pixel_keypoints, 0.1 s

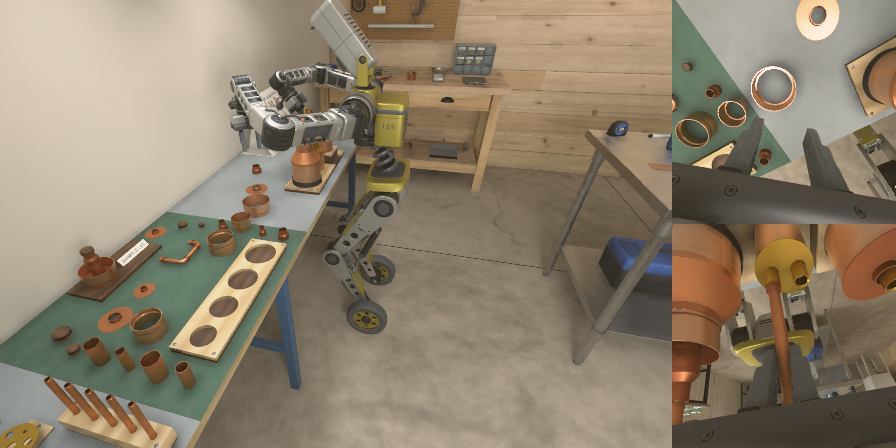R -112 -452 1478, 63 71 30, 25 -55 79, 14. L -303 -280 1217, 2 82 57, 85 -31 42, 43. Base. Camera 720, -2 -82 -57

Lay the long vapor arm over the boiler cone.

R455311500472348497475343504 L410333500
